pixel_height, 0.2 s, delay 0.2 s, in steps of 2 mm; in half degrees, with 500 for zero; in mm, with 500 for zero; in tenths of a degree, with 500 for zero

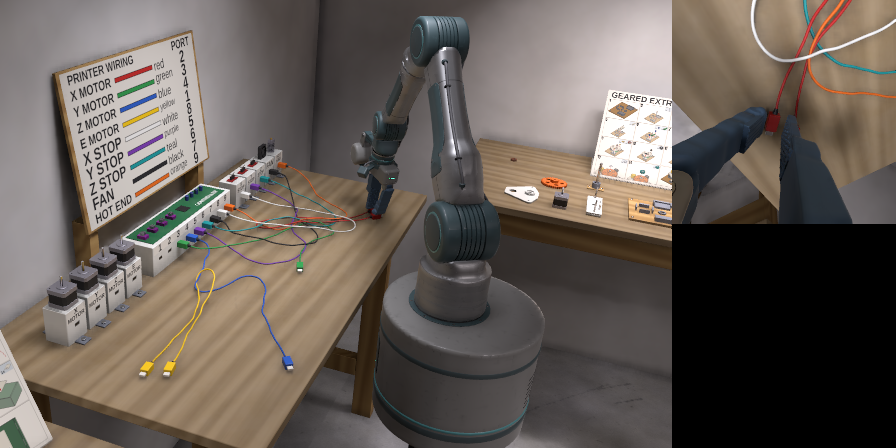R 162 823 1847, -7 98 16, -47 -17 86, 23. Base. Camera 1701, 3 43 90, 100 -7 0

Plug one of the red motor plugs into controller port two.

R371213426500500500500 B500500500
